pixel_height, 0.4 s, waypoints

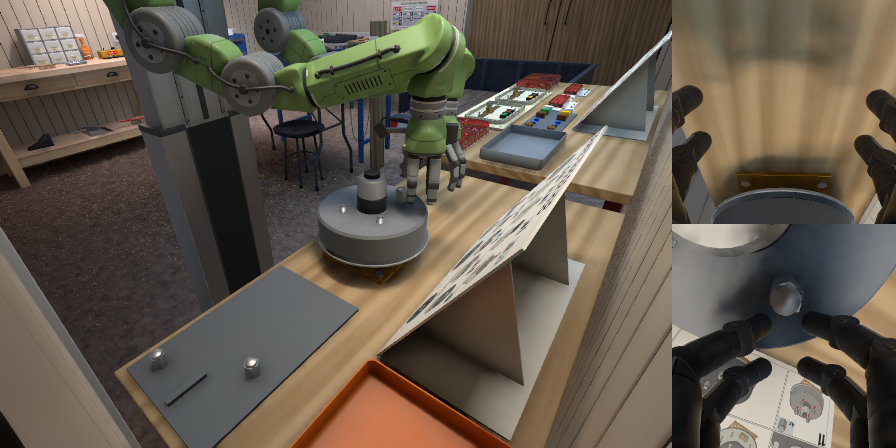R 147 322 617, 0 100 0, 18 0 98, 19, tips 18 -15 146, 18 20 146, -18 17 147, -18 -17 146. L 210 373 799, -12 99 -12, 75 1 -66, 110, tips 19 63 147, 18 -63 146, -18 -63 147, -18 62 147. Base. Camera 450, -3 53 85, 100 5 0

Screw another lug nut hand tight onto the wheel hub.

R408187129500456500494t500501500i500494500m500496500r500504500 L430176076500500500501i500500500m500500500r500500500 B500500500
